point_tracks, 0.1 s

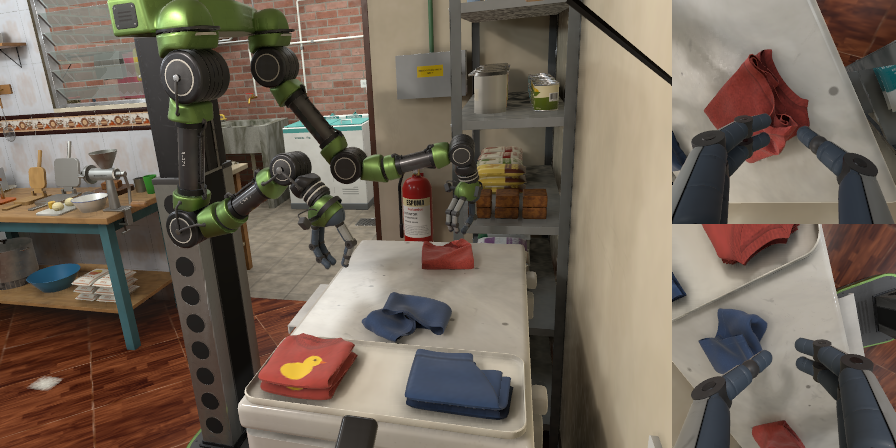R 2 83 1202, 21 95 24, -81 3 59, 25, tips 0 -22 145, 12 20 147, -12 20 146. L 372 12 1580, -21 97 9, 77 11 63, 28, tips 0 23 145, 12 -22 146, -12 -22 146. Base. Camera 598, -9 -95 -30
0: (324.5, 209.3, 1.173)
1: (343.7, 259.5, 1.189)
2: (327.9, 259.4, 1.215)
3: (0.000, -0.022, 0.145)
4: (0.012, 0.020, 0.147)
5: (-0.012, 0.020, 0.146)
10: (467.7, 188.0, 1.570)
11: (463.6, 227.9, 1.595)
12: (453.6, 226.3, 1.565)
13: (0.000, 0.023, 0.145)
14: (0.012, -0.022, 0.146)
15: (-0.012, -0.022, 0.146)
base: (0.000, 0.000, 0.000)

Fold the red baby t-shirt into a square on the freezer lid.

0: (324.5, 209.4, 1.173)
1: (343.7, 259.6, 1.189)
2: (328.0, 259.4, 1.215)
3: (0.000, -0.021, 0.145)
4: (0.012, 0.020, 0.146)
5: (-0.012, 0.021, 0.147)
10: (464.3, 183.2, 1.565)
11: (461.3, 223.2, 1.594)
12: (451.1, 222.1, 1.563)
14: (0.012, -0.023, 0.146)
